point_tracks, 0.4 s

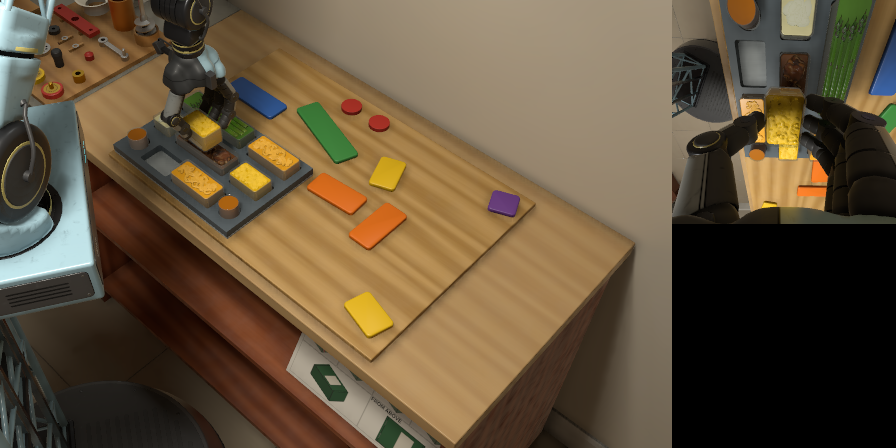R -274 -207 1637, -1 66 76, 69 -54 48, 48, tips 0 -36 176, 30 35 178, 0 34 178, -30 34 178. Base. Camera 1243, 2 -66 -75
0: (191.6, 72.3, 1.547)
1: (185.5, 127.9, 1.621)
2: (211.5, 111.9, 1.653)
3: (0.000, -0.036, 0.176)
4: (0.030, 0.035, 0.178)
5: (0.000, 0.034, 0.178)
6: (-0.030, 0.034, 0.178)
base: (0.000, 0.000, 0.000)

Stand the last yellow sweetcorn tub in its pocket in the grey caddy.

0: (148.2, 83.3, 1.568)
1: (147.0, 136.0, 1.646)
2: (167.6, 123.3, 1.672)
3: (0.000, -0.027, 0.174)
4: (0.030, 0.030, 0.177)
5: (0.000, 0.030, 0.177)
6: (-0.030, 0.028, 0.177)
